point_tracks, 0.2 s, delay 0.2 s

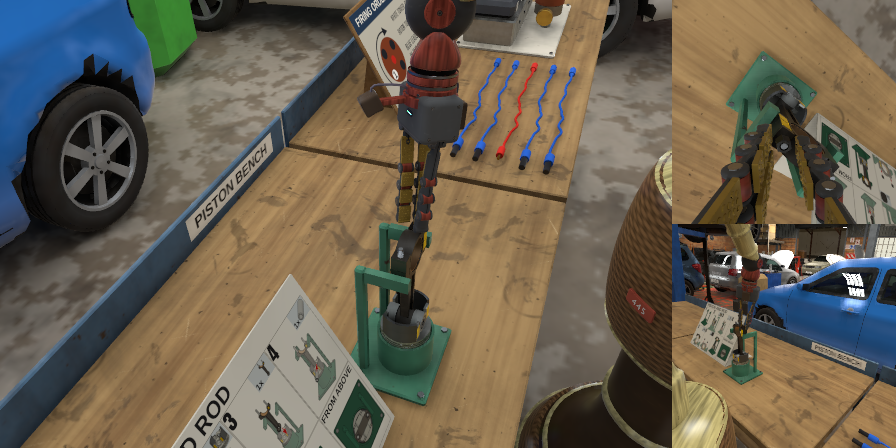R 114 -15 814, -3 87 50, 27 49 -83, 21. Base. Camera 814, -5 -76 -65
0: (425.1, 132.4, 0.754)
1: (410.5, 205.8, 0.831)
2: (421.8, 219.7, 0.797)
base: (0.000, 0.000, 0.000)

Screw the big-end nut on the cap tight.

0: (426.2, 132.1, 0.752)
1: (406.2, 206.6, 0.826)
2: (427.5, 218.2, 0.798)
